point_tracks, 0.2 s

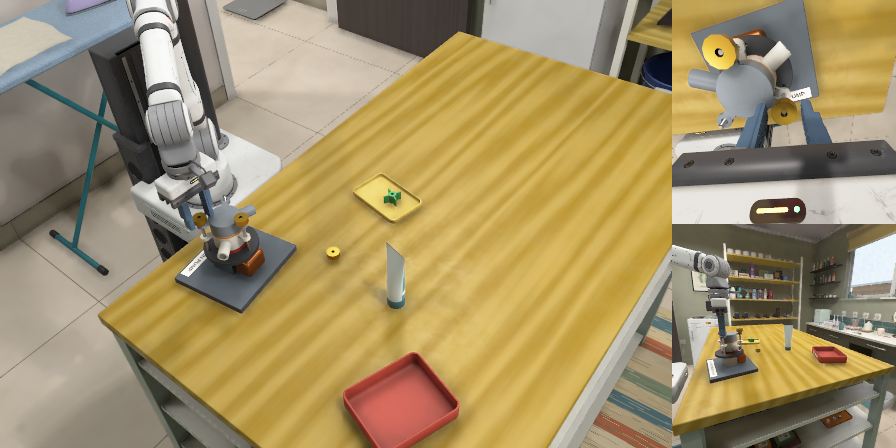R -271 -14 1265, 8 71 70, -67 56 -50, 37. Camera 1025, -7 -71 -70
0: (183.3, 168.9, 1.181)
1: (209.1, 207.9, 1.279)
2: (186.9, 223.9, 1.251)

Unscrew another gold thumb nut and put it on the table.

0: (183.5, 168.9, 1.182)
1: (203.0, 214.0, 1.268)
2: (193.4, 217.7, 1.263)
